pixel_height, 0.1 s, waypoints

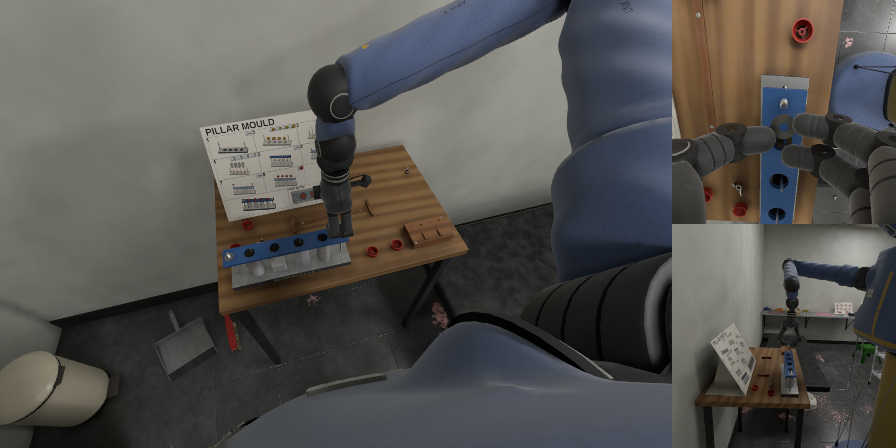R -5 621 453, -1 100 1, 24 1 -97, 9, tips 0 -19 159, 15 17 161, -15 8 159. Head -22 53. Camera 782, 0 81 59, 100 0 0

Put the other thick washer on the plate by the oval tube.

R334224160500502500491t500503499i500495497m500500501 E501497
